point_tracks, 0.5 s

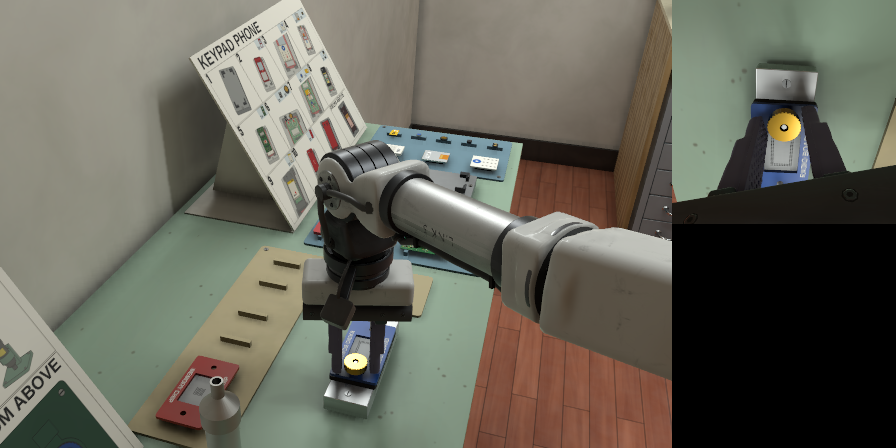R 22 150 739, 0 85 52, -100 -1 2, 30. Base. Camera 563, 1 -85 -53
0: (357.0, 270.0, 0.677)
1: (377.6, 358.8, 0.739)
2: (332.1, 358.0, 0.740)
base: (0.000, 0.000, 0.000)

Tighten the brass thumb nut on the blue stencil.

0: (357.6, 269.7, 0.677)
1: (370.6, 358.5, 0.739)
2: (339.6, 357.9, 0.740)
